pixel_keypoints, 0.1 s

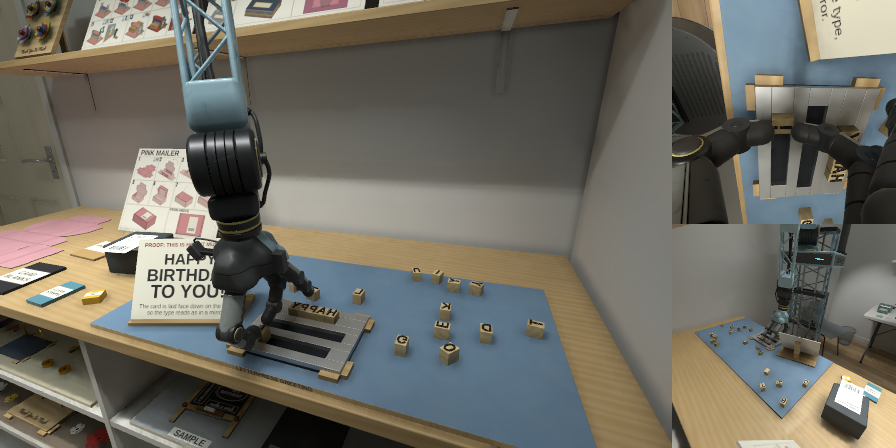R -121 172 562, 8 91 41, 37 -41 84, 16, tips 0 -22 158, 30 113 166, 0 18 160, -30 113 166. Camera 374, -3 -95 -31

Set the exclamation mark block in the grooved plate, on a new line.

R412561501422662512429649490t500502499i500500500m500498499r500500500
